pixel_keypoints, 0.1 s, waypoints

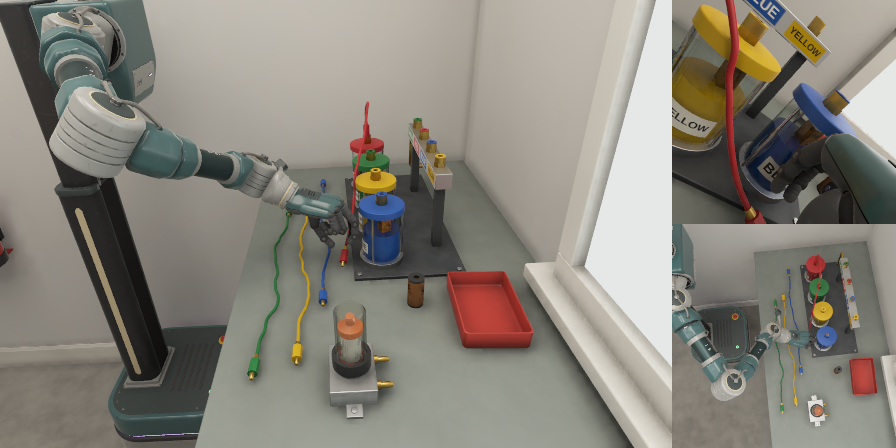R 8 32 959, 37 84 38, 92 -27 -30, 29, tips 15 25 125, 24 69 126, 7 69 126, -10 40 66, -21 39 60. Base. Camera 1356, -5 -87 -49

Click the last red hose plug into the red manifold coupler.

R483466517494543515515536512t500501500i500498500m500498500r500500500l500500500 B500500500
